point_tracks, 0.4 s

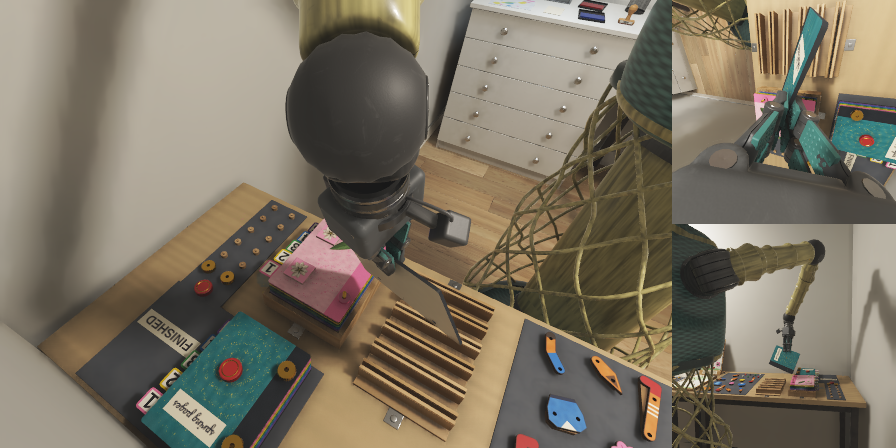R 53 31 425, 17 43 88, -72 67 -19, 3. Base. Camera 1375, 3 -69 -72
0: (371.8, 199.6, 0.319)
1: (386.8, 242.7, 0.427)
2: (373.0, 256.3, 0.423)
base: (0.000, 0.000, 0.000)

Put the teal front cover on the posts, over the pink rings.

0: (304.0, 180.2, 0.360)
1: (357.5, 219.6, 0.458)
2: (346.2, 230.5, 0.459)
